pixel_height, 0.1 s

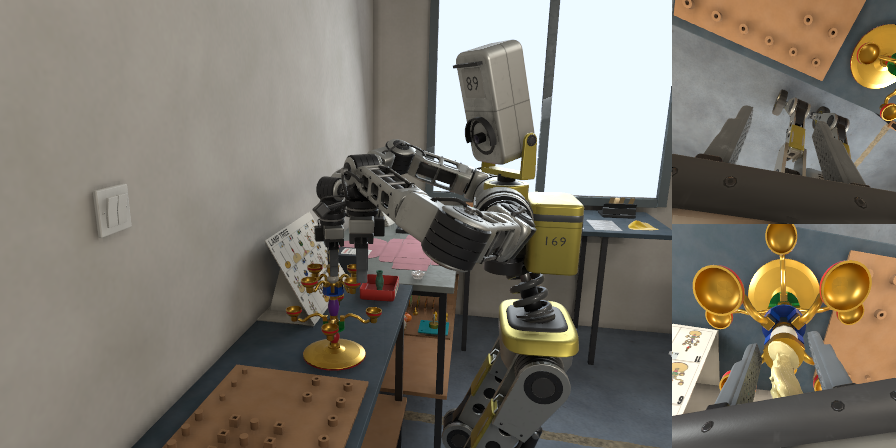R -14 425 1259, 0 100 0, 12 0 -99, 49. L 50 342 994, 0 100 0, 9 0 100, 62. Base. Camera 674, 0 24 97, 100 1 0

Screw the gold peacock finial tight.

R332267249500447500500 L361270332 B500500500
